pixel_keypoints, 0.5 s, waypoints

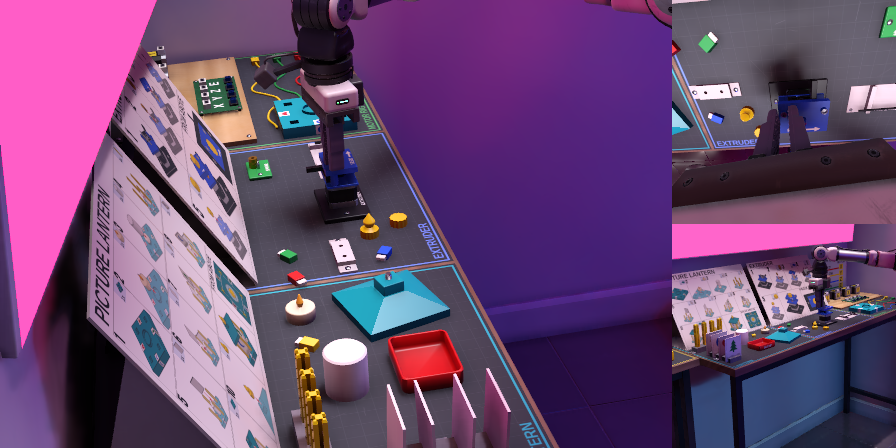R -3 -92 1565, 6 87 48, -33 -44 84, 13. Camera 763, -7 -87 -48

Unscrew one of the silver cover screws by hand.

R491282500487408503506396497
